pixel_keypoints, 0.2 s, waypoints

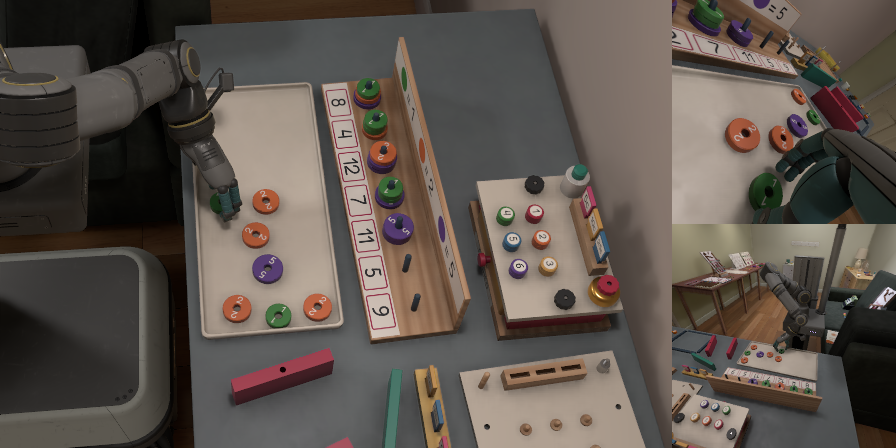R -168 -40 1407, -6 50 86, 51 76 -41, 40, tips 13 13 105, 18 66 105, 3 66 105. Base. Camera 1226, 6 -51 -86

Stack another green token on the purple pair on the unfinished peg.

R383395507380450503391478510t501514498i500490499m500494499 B501501500
